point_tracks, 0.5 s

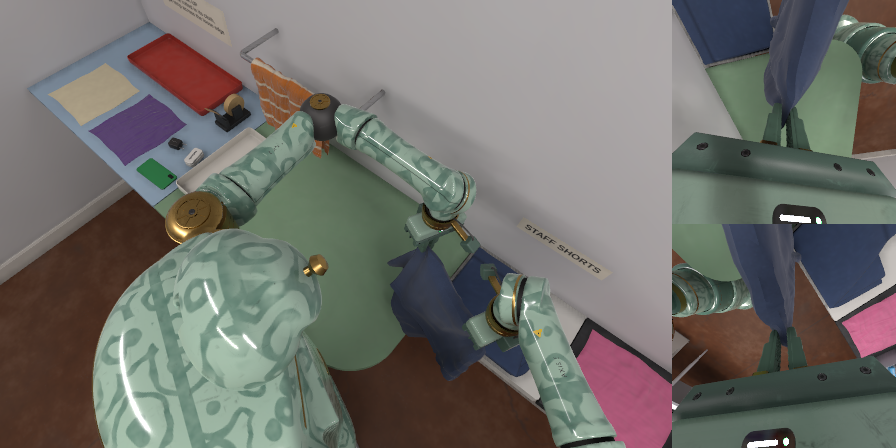R 286 223 789, -1 51 86, 92 -33 21, 11. L 200 46 891, 0 50 87, -92 34 -20, 8. Base. Camera 1129, -1 -51 -86
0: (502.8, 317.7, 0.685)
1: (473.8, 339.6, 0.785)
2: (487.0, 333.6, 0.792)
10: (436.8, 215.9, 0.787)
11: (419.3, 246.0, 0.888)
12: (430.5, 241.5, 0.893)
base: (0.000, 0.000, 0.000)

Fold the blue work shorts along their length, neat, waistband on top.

0: (529.2, 316.4, 0.686)
1: (502.0, 335.3, 0.790)
2: (512.5, 328.9, 0.794)
10: (450.1, 222.1, 0.778)
11: (435.5, 249.5, 0.883)
12: (444.7, 244.4, 0.886)
